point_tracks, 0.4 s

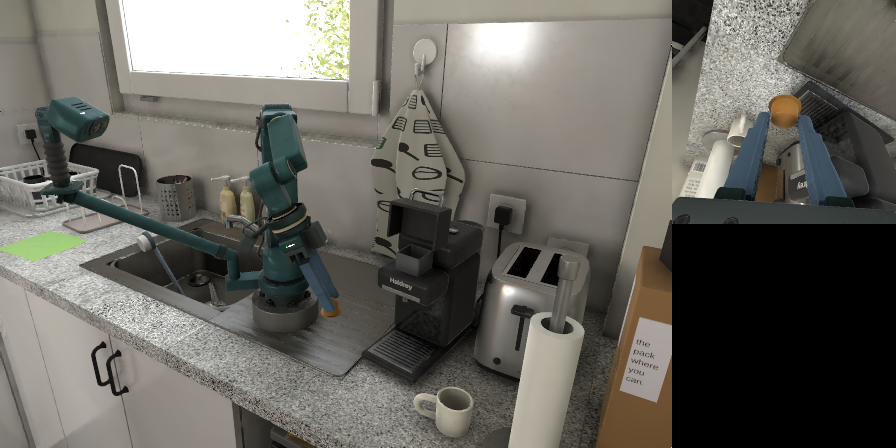R -11 128 800, 43 86 28, 15 -37 92, 30. Camera 569, 0 -93 -36
0: (297.6, 238.3, 0.767)
1: (326.4, 305.0, 0.777)
2: (331.2, 290.0, 0.823)

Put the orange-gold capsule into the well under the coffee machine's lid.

0: (330.1, 209.2, 0.735)
1: (366.0, 272.2, 0.764)
2: (359.1, 259.8, 0.806)
